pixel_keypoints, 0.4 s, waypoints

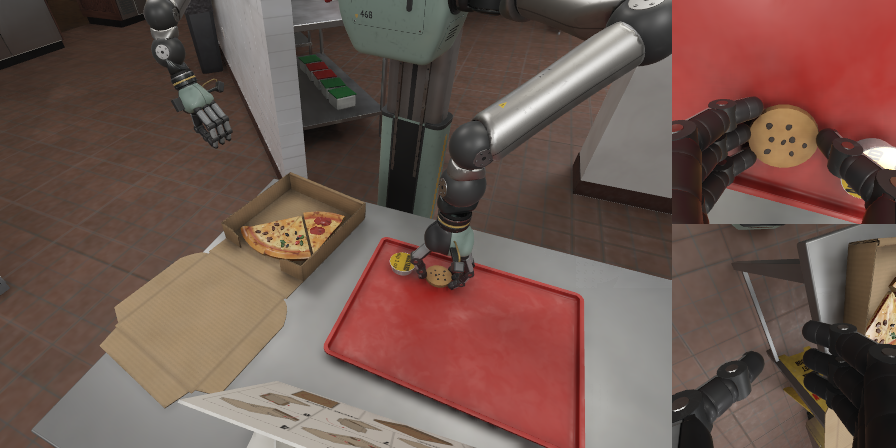R -325 -229 1027, 37 83 41, 72 3 -69, 29, tips 0 -25 145, 23 23 146, 0 22 146, -23 22 147. L 220 106 805, 2 74 67, -99 -7 11, 50, tips 0 34 145, 23 -24 146, 0 -33 147, -23 -29 147. Base. Camera 1526, -3 -74 -67

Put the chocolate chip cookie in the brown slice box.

R357309500374375503385371497t500499500i500500500m500500500r500500500 L614469440589536445617539448t500491499i500499500m500508499r500504500 B500500500
